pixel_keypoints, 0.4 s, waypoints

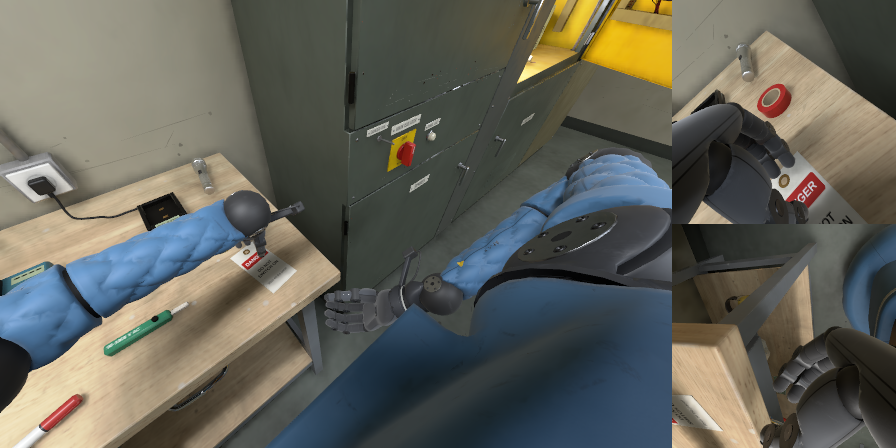R -8 171 547, -100 -6 6, 0 69 73, 32, tips 17 23 123, 26 71 125, 6 71 125, -15 71 121. L -189 49 600, 0 69 73, 61 58 -54, 33, tips 17 -22 124, 26 -72 125, 6 -72 125, -15 -73 121. Camera 514, 0 -69 -72

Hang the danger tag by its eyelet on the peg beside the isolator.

R551624500495607495495626504t500500500i500500500m500499500r500501500 L409487533426548532418530525t500500500i500501500m500500500r500500500
